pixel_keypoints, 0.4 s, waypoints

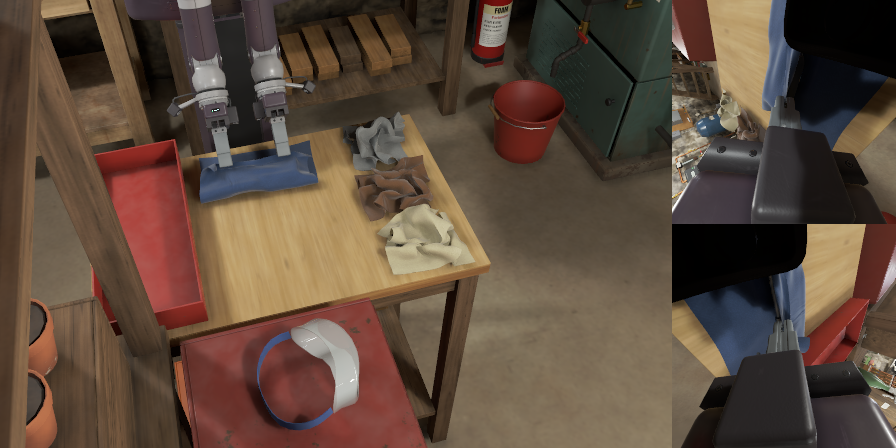R -243 -137 1527, 19 98 7, 17 4 -98, 2. L -117 -162 1544, 19 98 5, -15 -2 99, 2. Base. Camera 1874, -3 -68 -74

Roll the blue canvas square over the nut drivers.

R378327503389407505389406500 L436312503446392505447390501 B500500500
